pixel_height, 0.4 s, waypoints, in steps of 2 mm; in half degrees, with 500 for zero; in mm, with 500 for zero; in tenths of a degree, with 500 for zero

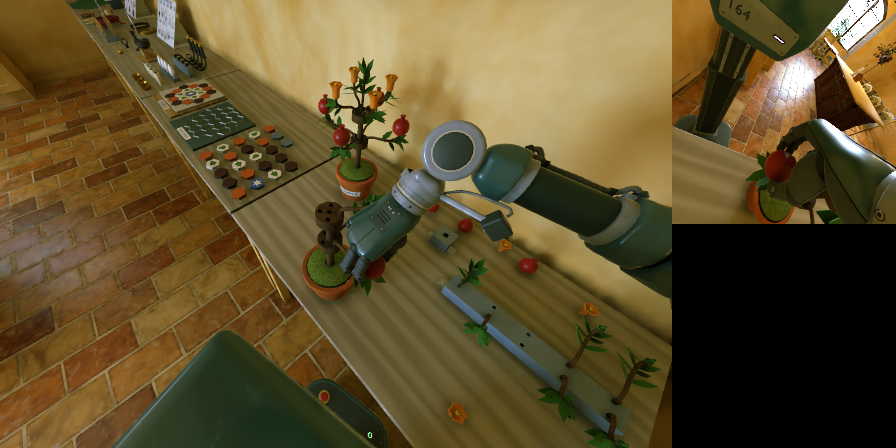R 60 385 204, -3 100 4, -86 0 -50, 40, tips 15 15 124, 24 70 125, 7 71 125, -10 43 56, -22 42 51. Base. Camera 1513, 0 79 61, 100 0 0

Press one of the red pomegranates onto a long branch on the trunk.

R370263565500500500485t501522496i499489497m500490497r500500500l501499501 B500500500
